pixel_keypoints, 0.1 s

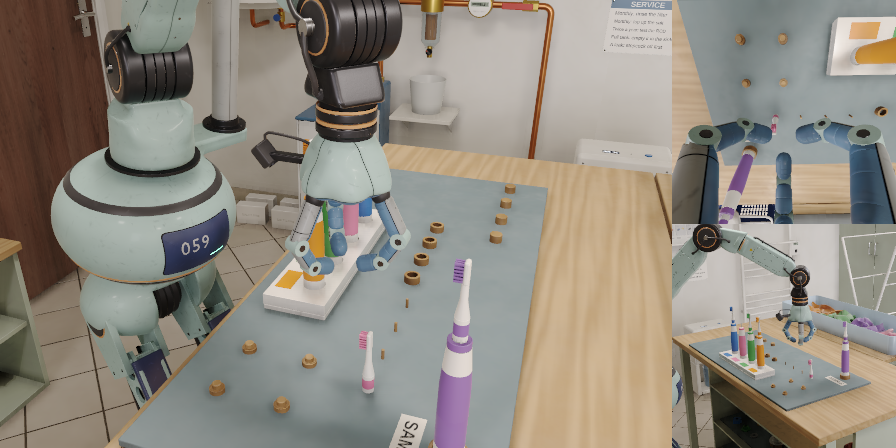R 8 44 674, -1 89 45, 77 -27 57, 30, tips 0 -23 132, 20 11 132, -20 11 132. Base. Camera 486, 0 -90 -43

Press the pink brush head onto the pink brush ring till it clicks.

R528468496507634491545607496t500500500i501500500m500500500
